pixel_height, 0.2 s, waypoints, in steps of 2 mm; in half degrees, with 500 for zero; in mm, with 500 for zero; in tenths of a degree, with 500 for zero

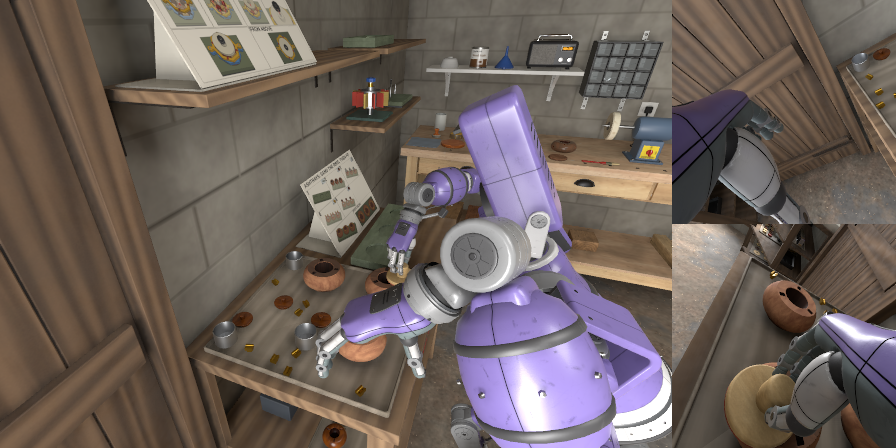R 182 641 881, -1 100 0, -61 0 -80, 27, tips 14 24 124, 24 66 125, 5 65 125, -10 43 56. L 41 390 328, 0 100 0, 98 0 -22, 96, tips 15 12 123, 21 -106 124, 4 -106 125, -13 -107 122. Base. Camera 1592, -1 49 87, 100 2 0

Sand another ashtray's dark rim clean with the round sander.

R389258476500500499486t502525493i498488496m500487495r500499500 L371360601500500500500 B499500500
